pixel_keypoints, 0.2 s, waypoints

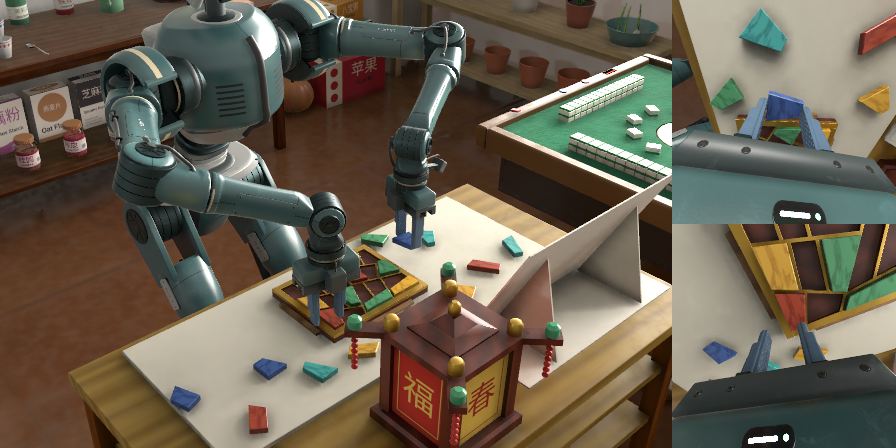R -16 161 1492, 1 85 53, 87 -26 41, 38. L 148 24 1690, 1 85 53, 50 45 -74, 45. Base. Camera 991, -1 -85 -53

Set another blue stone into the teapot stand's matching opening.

R477570476464659478493647476 L564454479574541484551524476 B500500500
